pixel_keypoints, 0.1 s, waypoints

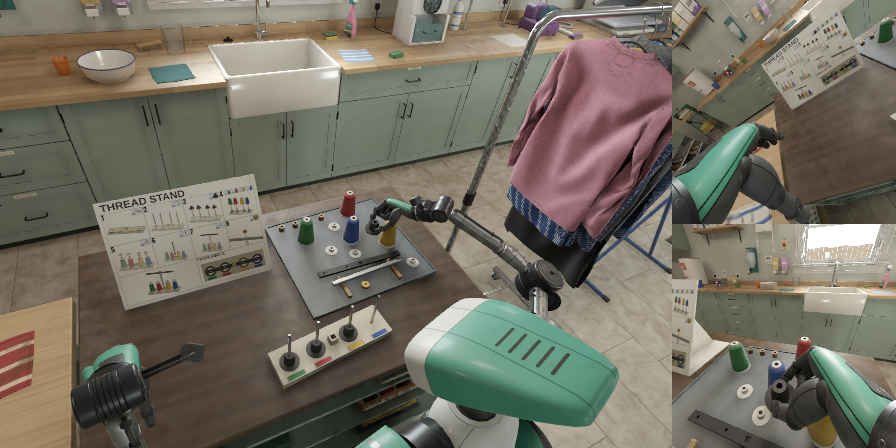R 122 2 1257, -68 64 37, -39 -73 56, 14, tips 15 26 124, 15 64 125, 6 45 62, -10 43 56, -22 42 51. L -328 274 666, -9 73 68, 56 60 -57, 96, tips 15 12 123, 21 -106 124, 4 -106 125, -13 -107 122, -28 -104 102. Base. Camera 975, 8 -73 -68

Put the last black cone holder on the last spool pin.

R563473452540522444535516437t500509498i501491498m500500500r500500500l501499500 L284688501314788500295701500 B500500500
